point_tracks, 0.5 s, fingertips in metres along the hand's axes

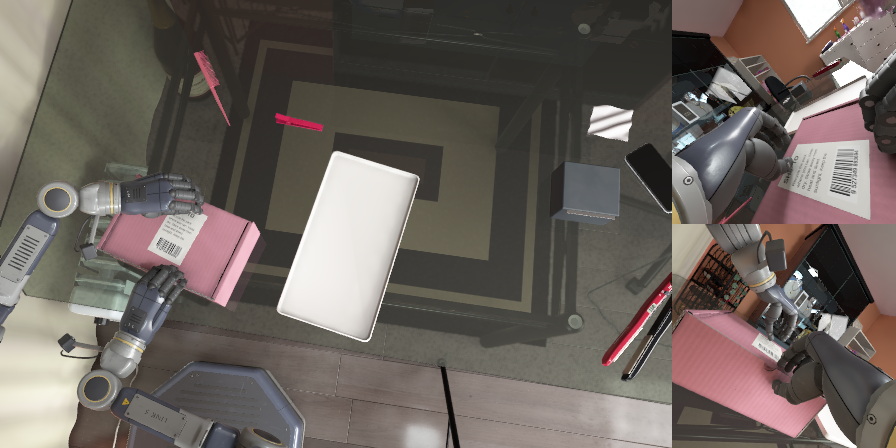R -338 109 1084, 27 -39 88, 29 -84 -46, 20, tips 15 29 124, 21 64 125, 4 64 125, -12 65 121, -27 67 109. L -292 -28 1094, 53 15 83, -84 24 49, 20, tips 10 -30 124, 21 -64 126, 4 -65 125, -13 -65 122, -27 -67 109. Base. Camera 1919, -1 -27 -96
0: (129.3, 310.2, 0.978)
1: (164.0, 285.8, 1.093)
2: (167.0, 269.9, 1.074)
3 thumb: (0.015, 0.029, 0.124)
4 index: (0.021, 0.064, 0.125)
5 middle: (0.004, 0.064, 0.125)
6 ring: (-0.012, 0.065, 0.121)
7 little: (-0.027, 0.067, 0.109)
10: (140.0, 197.8, 0.994)
11: (182.7, 211.8, 1.104)
12: (196.6, 206.7, 1.084)
13 thumb: (0.010, -0.030, 0.124)
14 index: (0.021, -0.064, 0.126)
15 middle: (0.004, -0.065, 0.125)
16 ring: (-0.013, -0.065, 0.122)
17 little: (-0.027, -0.067, 0.109)
base: (0.000, 0.000, 0.000)

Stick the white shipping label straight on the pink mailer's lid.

0: (129.0, 310.2, 0.978)
1: (163.8, 285.8, 1.093)
2: (166.8, 269.9, 1.074)
10: (133.5, 214.7, 0.991)
11: (174.2, 227.9, 1.104)
12: (193.2, 221.0, 1.078)
13 thumb: (0.015, -0.016, 0.126)
15 middle: (0.004, -0.065, 0.126)
17 little: (-0.028, -0.067, 0.109)
